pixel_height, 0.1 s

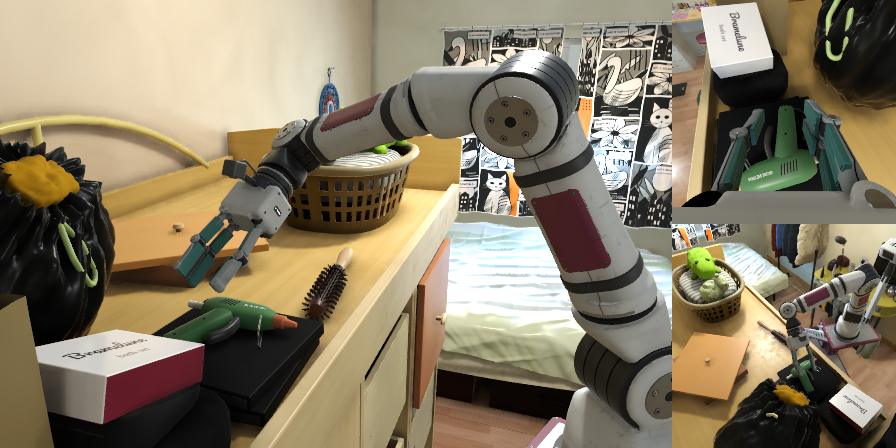R -175 269 655, -48 58 -66, -80 1 60, 50. Camera 402, 0 29 96, 100 1 0

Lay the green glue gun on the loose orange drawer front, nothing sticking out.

R205275130
